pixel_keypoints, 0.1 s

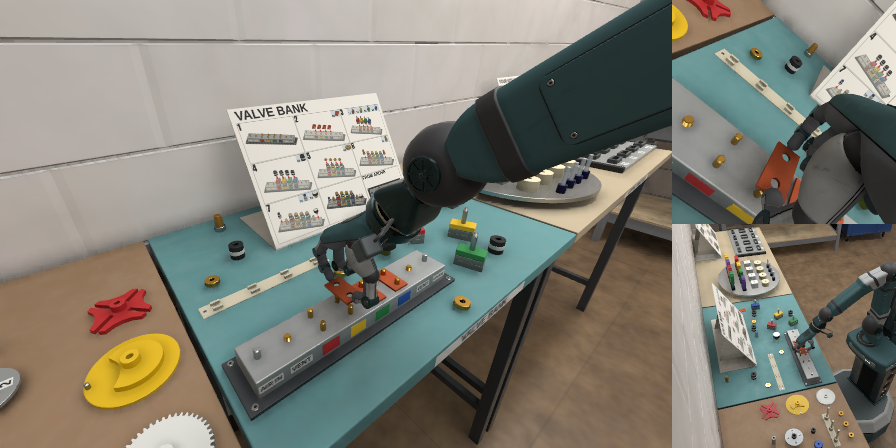R 11 96 445, -3 90 43, -62 -36 70, 29, tips 16 17 107, 16 78 108, 7 44 66. Base. Camera 360, -2 -88 -47

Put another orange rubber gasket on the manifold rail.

R511495512515617522500599499t500503499i500496499m500500500 B500500500
